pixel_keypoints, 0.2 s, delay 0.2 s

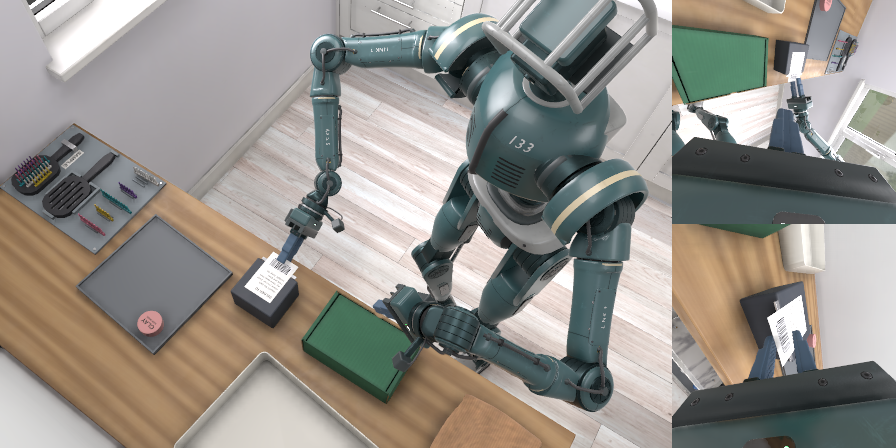R -123 83 1462, -49 87 1, -25 -13 -96, 24. L 87 159 1162, -52 -6 85, -53 -76 -38, 0. Base. Camera 1380, 0 -52 -86

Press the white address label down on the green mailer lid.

R474483498452549496446547500 L584640500 B500500500
